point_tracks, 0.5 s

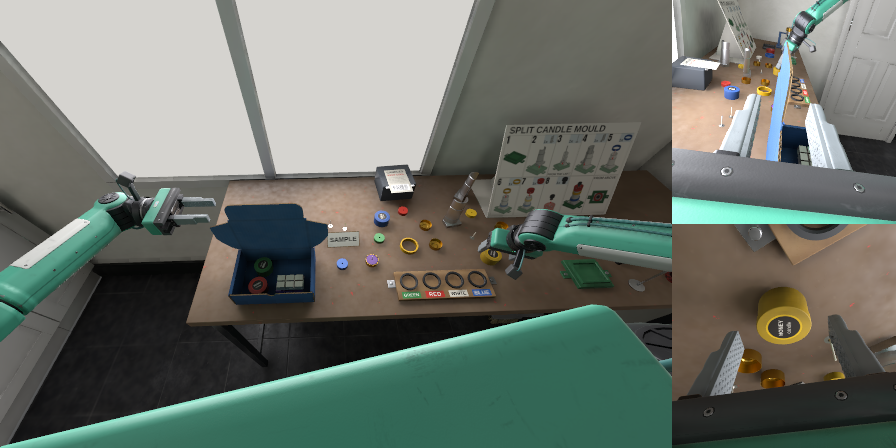R 469 83 763, 11 33 94, -95 -25 20, 74. L -309 -33 625, 100 -2 1, 2 79 -61, 40. Base. Head -12 52. Camera 708, 0 -61 -79
0: (518.5, 240.2, 0.651)
1: (513.5, 255.7, 0.754)
2: (478.9, 247.0, 0.772)
10: (155.0, 210.2, 0.624)
11: (201.9, 219.1, 0.607)
12: (209.0, 200.1, 0.644)
base: (0.000, 0.000, 0.000)
head: (-0.211, 0.907)

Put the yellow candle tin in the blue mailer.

0: (511.8, 243.6, 0.683)
1: (507.9, 258.0, 0.786)
2: (474.8, 249.6, 0.805)
10: (155.1, 210.2, 0.624)
11: (202.0, 219.1, 0.607)
12: (209.1, 200.0, 0.644)
head: (-0.210, 0.907)
